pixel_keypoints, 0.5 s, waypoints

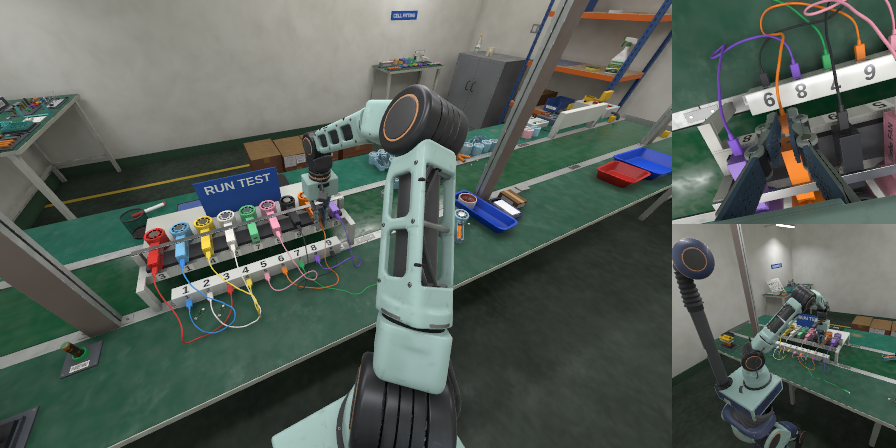R -51 -6 843, -2 73 68, -91 27 -31, 11. Base. Camera 717, 0 -74 -67

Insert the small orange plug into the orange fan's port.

R483451503486492500481495504 B500500500
